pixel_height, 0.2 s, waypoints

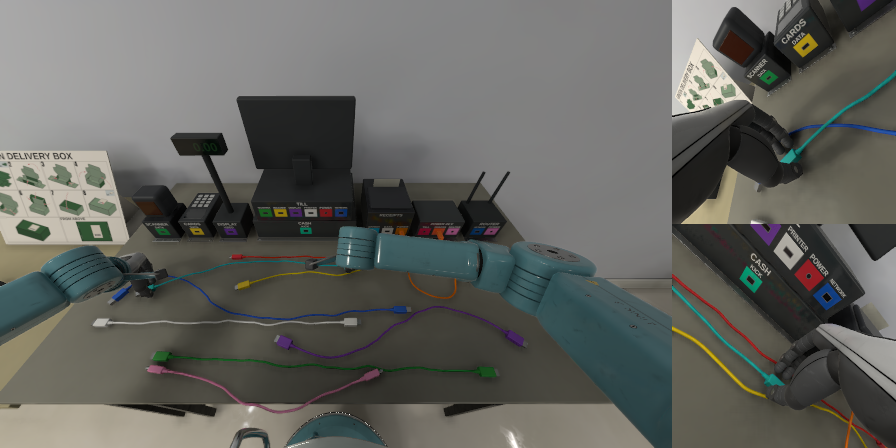R 34 499 343, 4 100 0, 6 0 100, 20, tips 15 29 125, 21 64 125, 4 64 126. L -462 502 276, -13 99 -7, 50 0 -86, 24, tips 15 -27 124, 21 -66 125, 4 -67 125. Base. Head 0 46. Camera 518, 0 72 70, 100 0 0

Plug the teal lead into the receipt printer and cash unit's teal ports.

R348260017500500500501t500500500i500500500m500500500 L148286013499500500501t501500500i499499500m500500500 B500500500 E500500
